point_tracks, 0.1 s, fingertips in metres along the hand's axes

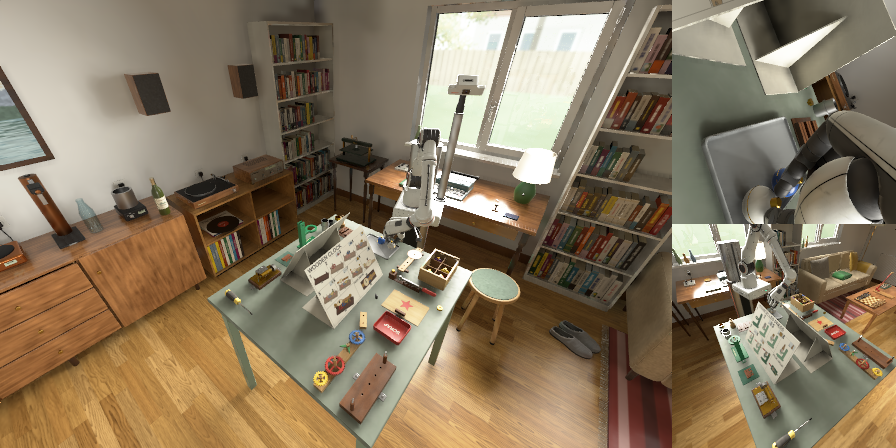R 328 98 1643, 5 54 84, -98 -14 15, 4, tips 21 48 177, 22 85 178, 9 62 105, -14 57 94, -30 56 85. Base. Camera 1064, -1 -83 -56
0: (393.5, 229.1, 1.542)
1: (393.1, 240.1, 1.641)
2: (388.9, 239.5, 1.644)
3 thumb: (0.021, 0.048, 0.177)
4 index: (0.022, 0.085, 0.178)
5 middle: (0.009, 0.062, 0.105)
6 ring: (-0.014, 0.057, 0.094)
7 little: (-0.030, 0.056, 0.085)
base: (0.000, 0.000, 0.000)

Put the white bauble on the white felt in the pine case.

0: (393.5, 229.1, 1.542)
1: (392.7, 240.0, 1.641)
2: (389.3, 239.5, 1.644)
3 thumb: (0.021, 0.052, 0.177)
4 index: (0.022, 0.080, 0.178)
5 middle: (0.008, 0.062, 0.105)
6 ring: (-0.014, 0.057, 0.093)
